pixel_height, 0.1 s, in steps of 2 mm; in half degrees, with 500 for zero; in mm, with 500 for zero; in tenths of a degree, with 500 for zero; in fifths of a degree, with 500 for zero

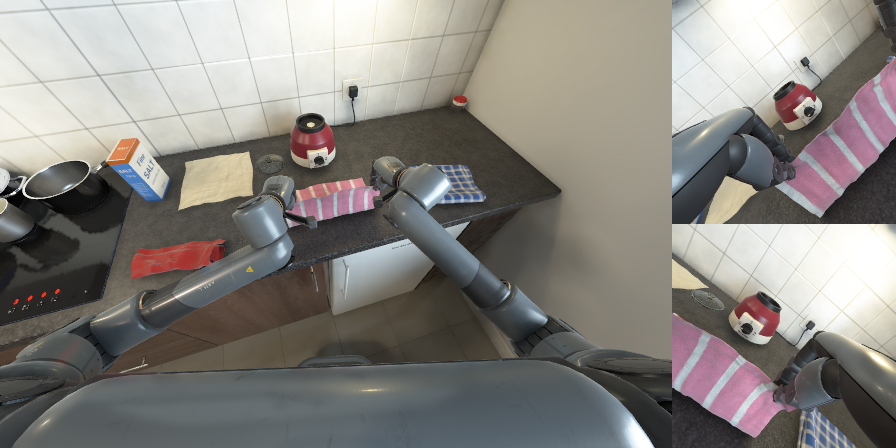R 114 472 466, -10 94 32, -26 -33 91, 0, tips 16 41 124, 24 52 125, 6 50 126, -13 48 120. L -122 470 399, -1 94 34, 3 34 -94, 0, tips 16 -40 124, 24 -52 125, 6 -50 125, -13 -48 121. Base. Head -2 55. Camera 1511, 0 82 57, 100 0 0

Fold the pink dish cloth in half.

R370176520488499496501t503522492i499486494m500492496r500500500 L287192521487500500500t503478491i499514494m500507496r499499500 B500500500
